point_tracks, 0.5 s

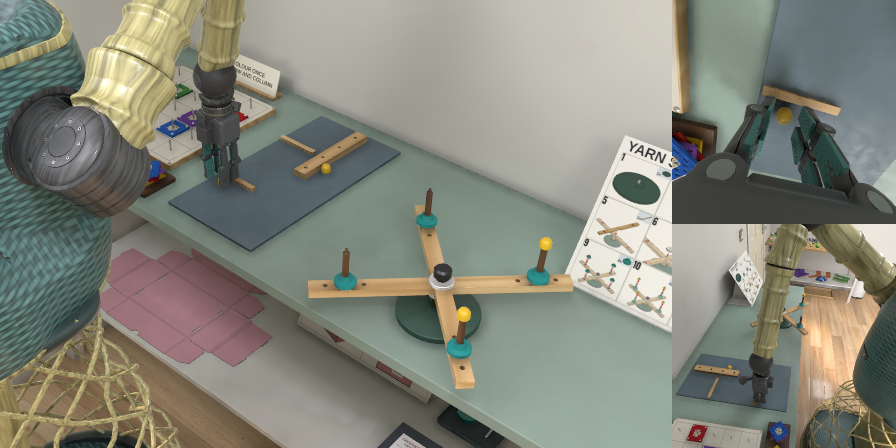R -250 -116 1919, -2 80 60, 75 41 -52, 33. Base. Camera 1109, 2 -80 -60
0: (217.1, 122.1, 1.847)
1: (212.2, 165.3, 1.933)
2: (228.9, 174.4, 1.905)
base: (0.000, 0.000, 0.000)

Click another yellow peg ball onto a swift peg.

0: (217.1, 115.2, 1.837)
1: (211.8, 159.1, 1.922)
2: (228.7, 168.1, 1.895)
